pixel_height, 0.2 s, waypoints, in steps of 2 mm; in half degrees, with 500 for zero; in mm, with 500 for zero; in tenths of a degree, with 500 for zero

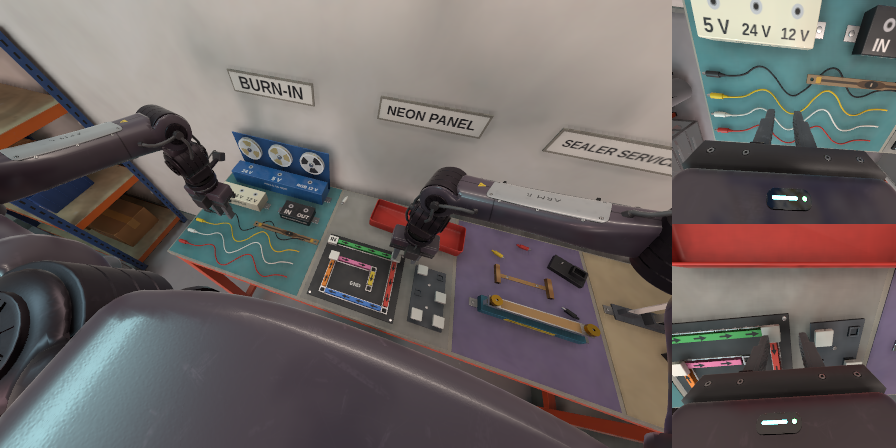R 201 602 273, 0 100 0, 95 0 -33, 42. L -334 552 395, 0 100 0, 95 0 -32, 26. Base. Camera 1474, 0 84 54, 100 0 0

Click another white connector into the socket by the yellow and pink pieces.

R416262436500500500500 L224212462500500500500 B500500500
